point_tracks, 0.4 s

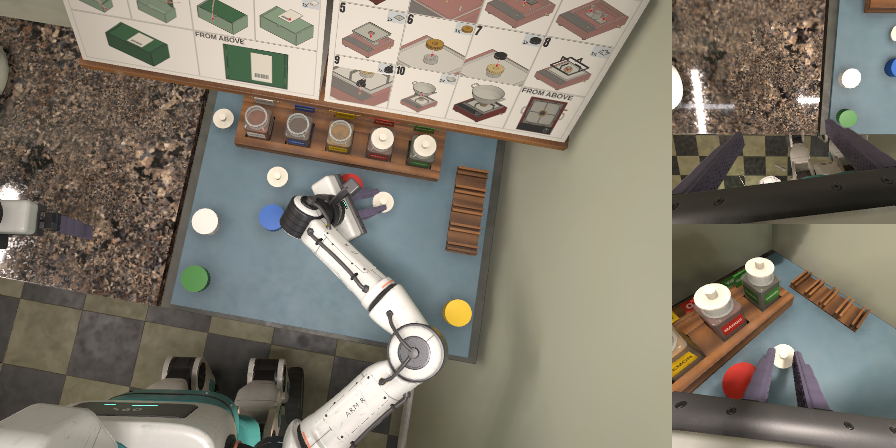R 86 -49 1099, 57 -14 81, 41 90 -13, 28. L -506 12 884, -1 15 99, 100 2 0, 128. Base. Camera 1158, 1 -15 -99
0: (344.0, 206.9, 1.002)
1: (370.2, 190.6, 1.102)
2: (379.5, 210.2, 1.096)
10: (0.9, 218.8, 0.766)
11: (87.7, 230.6, 0.885)
12: (2.8, 228.6, 0.884)
base: (0.000, 0.000, 0.000)

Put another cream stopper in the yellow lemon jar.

0: (343.9, 207.0, 1.003)
1: (370.0, 191.2, 1.103)
2: (379.1, 210.9, 1.097)
10: (0.7, 218.9, 0.765)
11: (87.5, 230.8, 0.884)
12: (2.7, 228.7, 0.884)
